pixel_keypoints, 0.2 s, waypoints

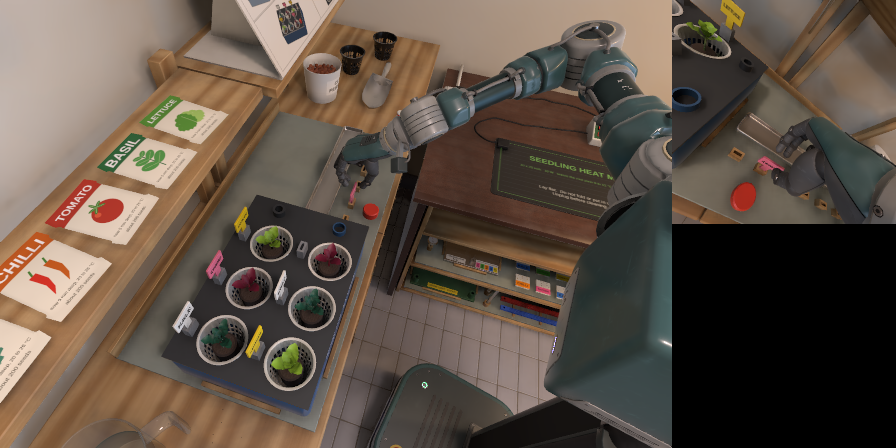R 43 -96 859, -8 57 82, -95 -30 12, 23, tips 15 28 124, 24 66 125, 6 66 125, -10 40 66, -22 39 60. Base. Camera 731, 5 -59 -81

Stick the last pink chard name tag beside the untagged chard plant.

R524383513525444512510437511t500504500i500496500m500495500r500500500l500500499 B500500500
